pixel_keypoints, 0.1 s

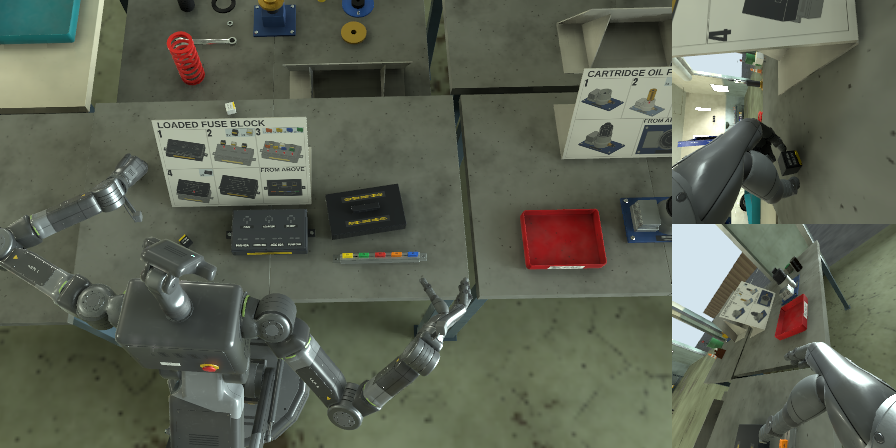R 279 151 1638, -13 -82 55, 96 4 28, 96, tips 15 -12 123, 21 106 124, 4 106 125, -13 107 122, -28 104 102. L -624 -161 1944, -42 -12 90, -69 68 -23, 27, tips 15 -18 124, 15 -75 126, 6 -43 74, -10 -40 66, -22 -39 59. Base. Camera 1783, -2 -34 -94

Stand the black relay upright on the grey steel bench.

R618649500r500500500 L305428502289430500303412501t500500500i500499500m500500500l501500500 B500500500
